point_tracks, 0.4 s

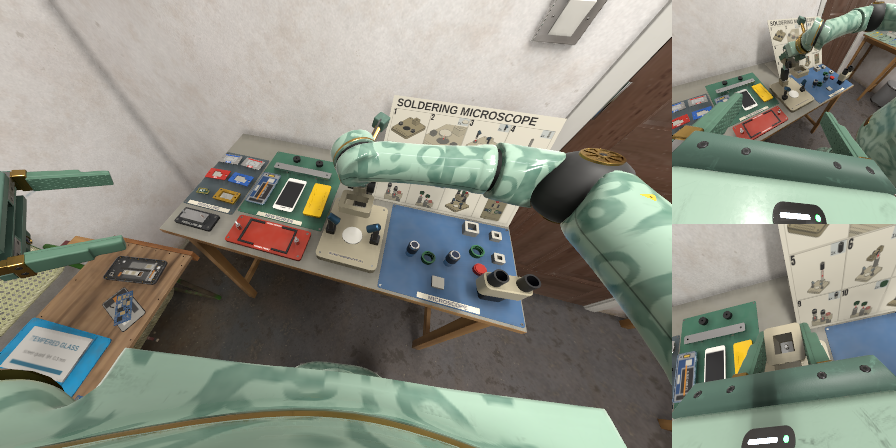R 78 -144 571, 21 -18 96, 96 24 -16, 44. L -305 -20 296, 76 -22 61, 53 75 -40, 110. Base. Camera 1330, 0 -57 -82
0: (361.2, 162.9, 0.456)
1: (353.6, 164.1, 0.577)
2: (378.1, 169.0, 0.566)
10: (-63.2, 229.2, 0.223)
11: (110.9, 246.8, 0.271)
12: (98.8, 175.3, 0.322)
base: (0.000, 0.000, 0.000)

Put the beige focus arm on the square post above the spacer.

0: (360.4, 169.3, 0.470)
1: (355.0, 169.7, 0.590)
2: (375.0, 173.8, 0.581)
10: (-63.6, 229.4, 0.223)
11: (110.7, 247.0, 0.270)
12: (98.6, 175.4, 0.322)
